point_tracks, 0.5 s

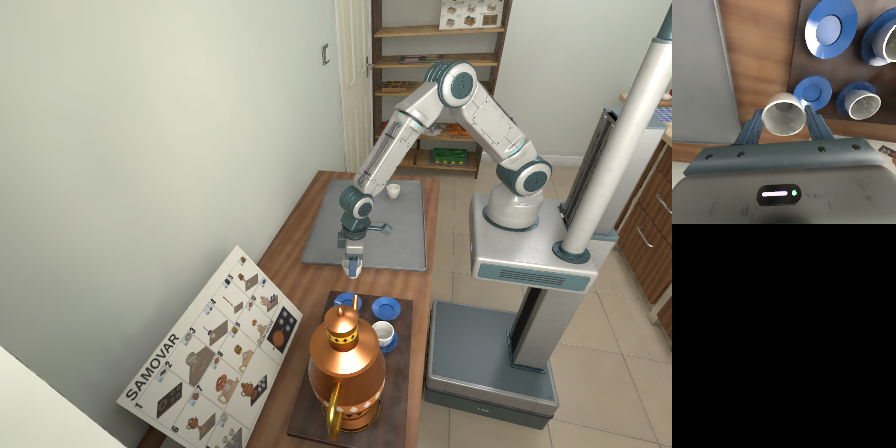R 48 120 978, -2 79 62, -2 62 -79, 58. Camera 827, -8 -79 -61
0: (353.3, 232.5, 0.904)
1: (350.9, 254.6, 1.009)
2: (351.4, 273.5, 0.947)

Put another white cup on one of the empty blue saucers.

0: (347.0, 257.5, 0.880)
1: (344.4, 279.2, 0.980)
2: (346.4, 297.3, 0.926)
